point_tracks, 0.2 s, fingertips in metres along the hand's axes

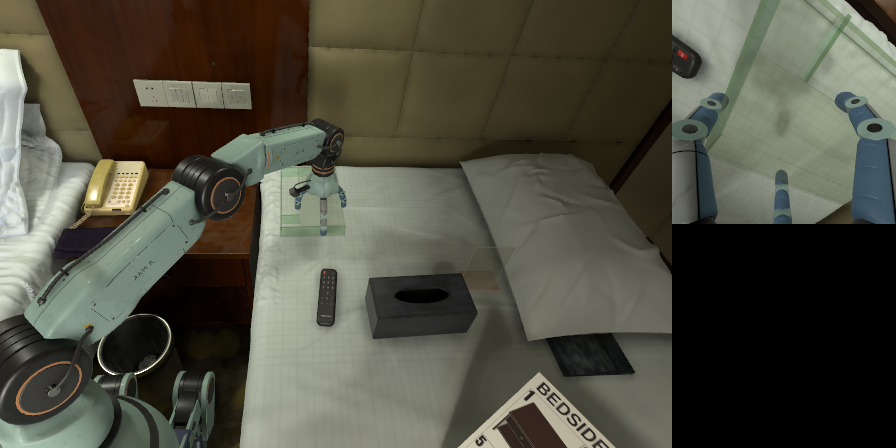R -43 -33 1146, -6 71 70, -11 -70 70, 134, tips 0 -75 148, 64 34 148, -69 36 147. Base. Camera 1444, 7 -70 -71
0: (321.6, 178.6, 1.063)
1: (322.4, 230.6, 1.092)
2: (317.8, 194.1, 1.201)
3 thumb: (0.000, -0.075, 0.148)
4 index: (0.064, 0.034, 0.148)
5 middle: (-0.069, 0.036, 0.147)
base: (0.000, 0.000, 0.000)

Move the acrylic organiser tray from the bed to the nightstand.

0: (319.0, 179.3, 1.057)
1: (324.0, 229.0, 1.095)
2: (310.9, 196.4, 1.187)
3 thumb: (-0.001, -0.064, 0.151)
4 index: (0.037, 0.028, 0.152)
5 middle: (-0.036, 0.023, 0.152)
